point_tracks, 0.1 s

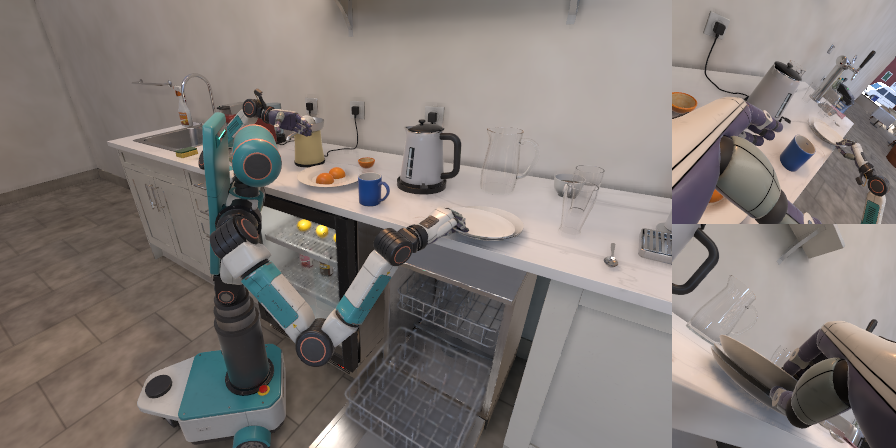R 319 12 959, 74 29 61, 46 -88 -14, 0, tips 15 44 120, 20 58 122, 4 57 123, -12 58 120, -28 59 108. L -150 -341 1262, 33 70 -64, -94 17 -29, 93, tips 15 10 122, 21 -103 119, 4 -105 123, -13 -106 119, -28 -102 98. Camera 1232, -5 -88 -47
0: (426.8, 214.1, 0.886)
1: (450.4, 230.7, 0.961)
2: (454.2, 224.3, 0.958)
3: (0.015, 0.044, 0.120)
4: (0.020, 0.058, 0.122)
5: (0.004, 0.057, 0.123)
6: (-0.012, 0.058, 0.120)
7: (-0.028, 0.059, 0.108)
10: (285.2, 111.1, 1.338)
11: (277.5, 129.2, 1.245)
12: (308.4, 126.1, 1.278)
13: (0.015, 0.010, 0.122)
14: (0.021, -0.103, 0.119)
15: (0.004, -0.105, 0.123)
16: (-0.013, -0.106, 0.119)
17: (-0.028, -0.102, 0.098)

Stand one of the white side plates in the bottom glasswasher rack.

0: (426.8, 210.8, 0.881)
1: (450.4, 227.8, 0.956)
2: (454.2, 221.3, 0.953)
3: (0.020, 0.071, 0.104)
4: (0.020, 0.045, 0.117)
5: (0.004, 0.047, 0.117)
6: (-0.012, 0.052, 0.118)
7: (-0.027, 0.058, 0.108)
10: (285.2, 111.1, 1.338)
11: (277.5, 129.2, 1.245)
12: (308.4, 126.2, 1.278)
